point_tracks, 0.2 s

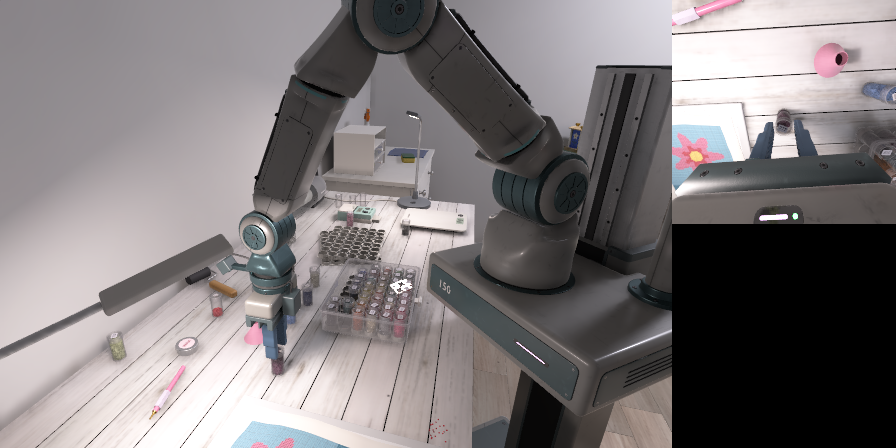R -106 214 712, 0 93 37, 27 -36 89, 28. Base. Camera 1276, 0 -93 -37
0: (271.1, 284.8, 0.667)
1: (269.6, 352.5, 0.690)
2: (280.7, 335.4, 0.734)
base: (0.000, 0.000, 0.000)

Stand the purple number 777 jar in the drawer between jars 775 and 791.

0: (271.0, 285.2, 0.667)
1: (270.3, 351.6, 0.694)
2: (280.0, 336.7, 0.731)
